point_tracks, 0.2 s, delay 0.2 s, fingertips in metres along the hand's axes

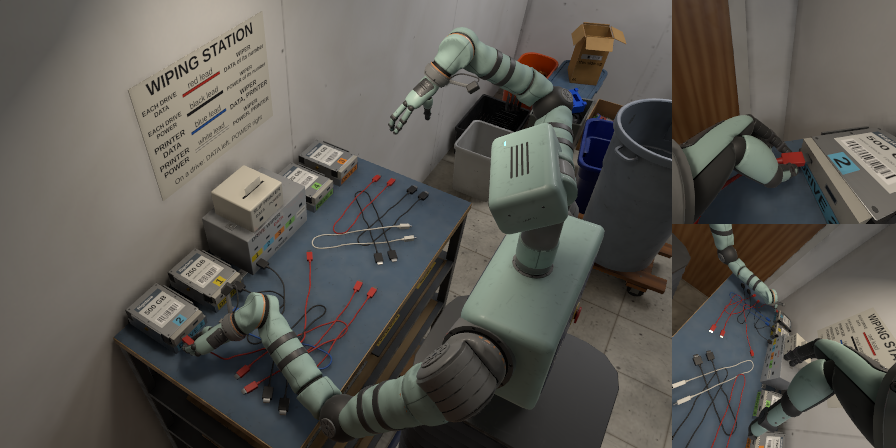R 183 -244 1314, -9 58 81, -85 38 -37, 81, tips 13 -10 103, 18 89 104, 3 90 105. L -339 274 1257, -67 18 72, 50 -61 62, 3, tips 10 -28 103, 13 -50 104, 6 -37 53. Base. Camera 1132, 0 -70 -71
0: (421.4, 83.0, 1.217)
1: (426.9, 115.7, 1.332)
2: (393.7, 128.7, 1.295)
3 thumb: (0.013, -0.010, 0.103)
4 index: (0.018, 0.089, 0.104)
5 middle: (0.003, 0.090, 0.105)
10: (215.3, 339.8, 1.170)
11: (192.2, 337.5, 1.264)
12: (185.6, 345.0, 1.250)
13 thumb: (0.010, -0.028, 0.103)
14 index: (0.013, -0.050, 0.104)
15 middle: (0.006, -0.037, 0.053)
base: (0.000, 0.000, 0.000)

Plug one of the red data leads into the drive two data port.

0: (421.2, 83.1, 1.217)
1: (426.8, 115.8, 1.332)
2: (393.6, 128.7, 1.295)
10: (216.6, 336.9, 1.176)
11: (191.6, 336.7, 1.266)
12: (186.3, 343.3, 1.253)
13 thumb: (0.017, -0.050, 0.094)
14 index: (0.017, -0.030, 0.095)
